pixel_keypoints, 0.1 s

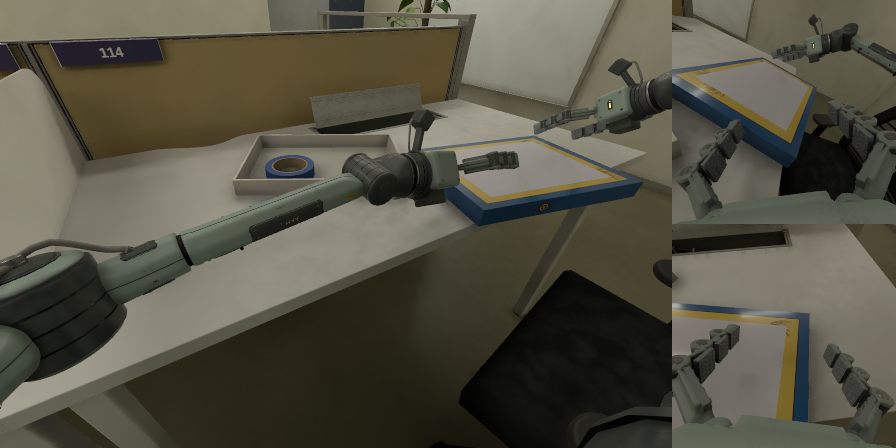R 529 -221 710, -31 7 95, 95 1 31, 116. L 247 -94 514, 83 -14 53, 53 -9 -85, 116. Camera 318, 0 -80 -59

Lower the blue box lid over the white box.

R772338509 L594432512679411507605439513
